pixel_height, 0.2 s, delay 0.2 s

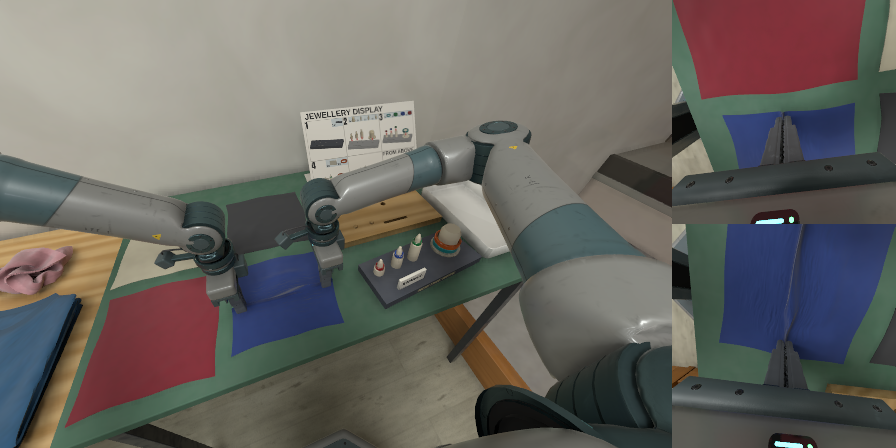R -27 553 376, 0 100 0, -33 0 94, 2. L -227 553 305, -1 100 0, -34 0 94, 2. Base. Head -20 43. Camera 567, 0 68 73, 100 0 0

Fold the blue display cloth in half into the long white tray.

R324275034500500500501 L237300035500500500501 B500500500
